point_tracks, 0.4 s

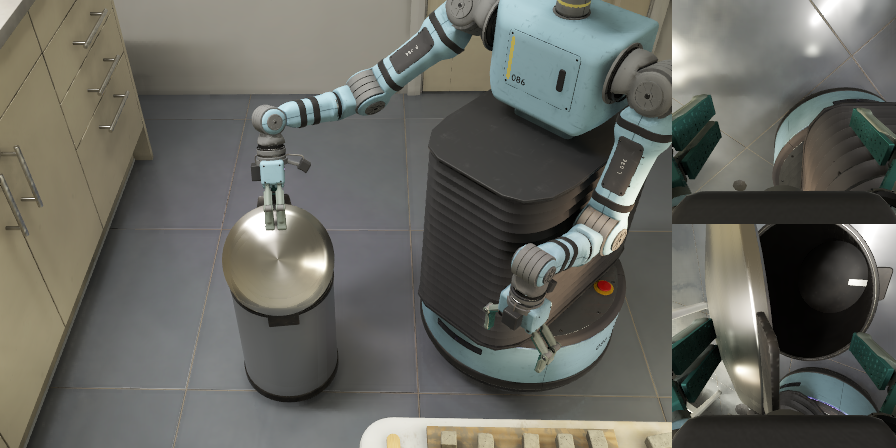R -135 -6 1663, 5 95 30, -7 -30 95, 120. L 354 239 1444, 3 72 69, -68 -49 55, 120. Camera 1614, -3 -73 -69
0: (271.6, 168.7, 1.627)
1: (275.2, 229.7, 1.597)
2: (275.7, 211.4, 1.730)
10: (523.4, 305.1, 1.361)
11: (486.3, 324.4, 1.482)
12: (544.1, 365.7, 1.406)

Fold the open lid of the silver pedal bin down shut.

0: (276.0, 183.4, 1.716)
1: (277.1, 239.7, 1.669)
2: (278.3, 227.9, 1.807)
10: (523.2, 305.1, 1.362)
11: (486.3, 324.5, 1.483)
12: (544.0, 365.8, 1.406)
